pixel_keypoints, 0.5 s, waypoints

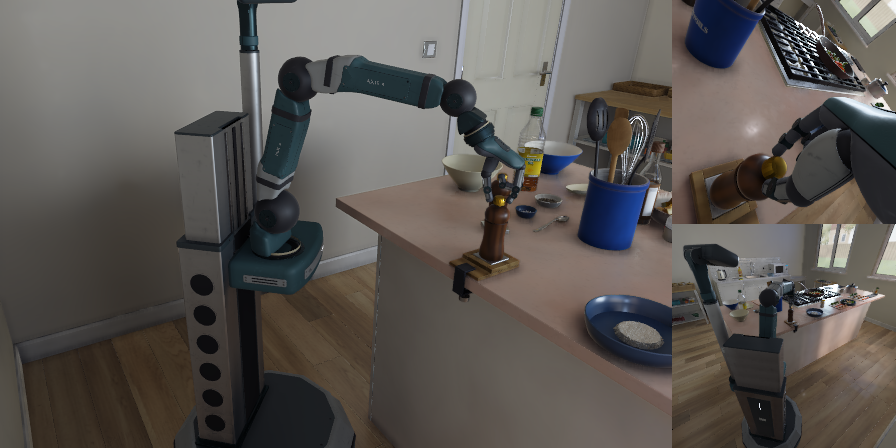R 359 -59 1165, -2 91 41, 94 16 -32, 15, tips 11 25 125, 20 66 126, 7 44 70. Base. Camera 578, 2 -91 -41

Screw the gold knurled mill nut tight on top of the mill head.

R671379500658458498667459502t499520498i503480496m500500500 B500500500
